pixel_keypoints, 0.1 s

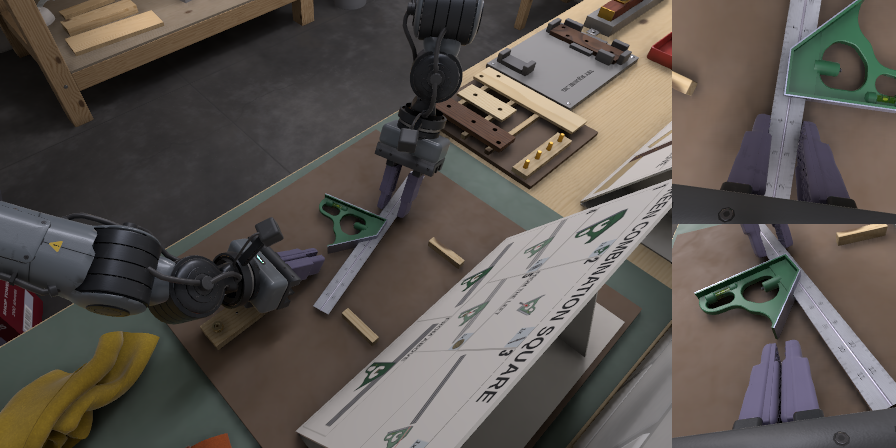R -37 55 718, 65 -10 75, 65 59 -48, 6. L 94 -32 786, -22 85 47, -85 -41 34, 25. Base. Camera 622, -1 -63 -78

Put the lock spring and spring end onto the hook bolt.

R410575496470546495479559499 L579363500552464494563472505
